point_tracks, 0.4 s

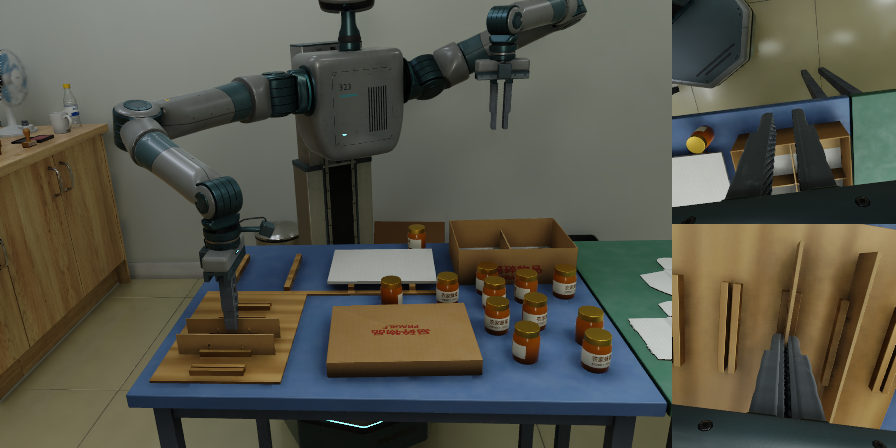R -207 194 1145, 3 94 35, -9 35 -93, 2. L 431 -263 1521, 5 93 35, 100 -2 -9, 18. Base. Camera 603, -5 -94 -35
0: (225.1, 265.8, 1.103)
1: (232.4, 317.9, 1.156)
2: (229.5, 323.5, 1.135)
10: (500.4, 76.7, 1.479)
11: (505.4, 123.0, 1.519)
12: (490.8, 123.5, 1.523)
base: (0.000, 0.000, 0.000)

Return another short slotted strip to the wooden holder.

0: (224.7, 266.5, 1.104)
1: (233.1, 316.6, 1.163)
2: (228.1, 326.3, 1.128)
10: (500.5, 76.7, 1.478)
11: (505.4, 123.1, 1.519)
12: (490.8, 123.5, 1.522)
